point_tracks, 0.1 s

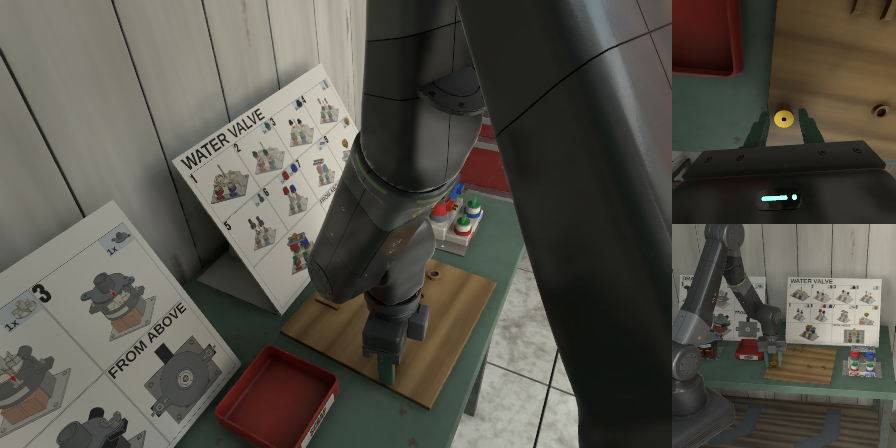R 78 193 661, 7 78 62, 34 -61 72, 41. Camera 596, -7 -78 -62
0: (390.6, 302.0, 0.587)
1: (384.8, 377.3, 0.639)
2: (395.6, 342.2, 0.683)

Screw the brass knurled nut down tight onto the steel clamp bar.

0: (390.7, 302.1, 0.586)
1: (388.4, 365.4, 0.653)
2: (392.2, 353.0, 0.669)
